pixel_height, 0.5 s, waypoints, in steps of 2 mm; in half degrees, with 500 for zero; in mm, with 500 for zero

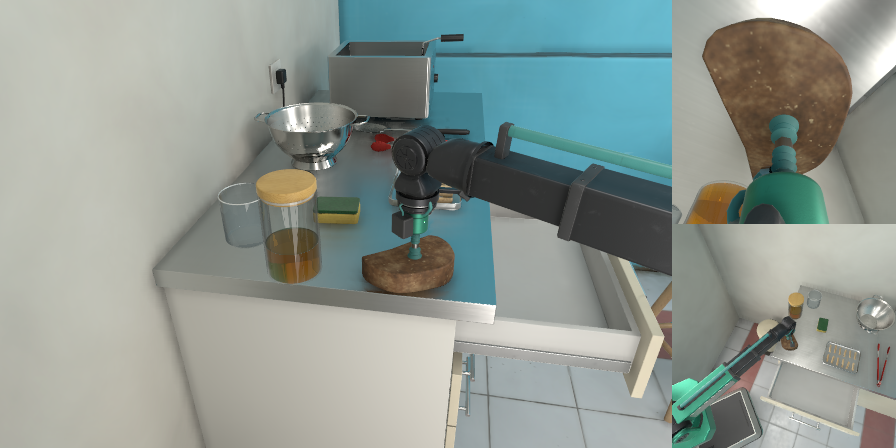R 116 490 733, 0 100 0, 56 0 -83, 0. Camera 1440, -2 50 87, 100 4 0

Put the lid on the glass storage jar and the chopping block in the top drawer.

R472217503500475500500
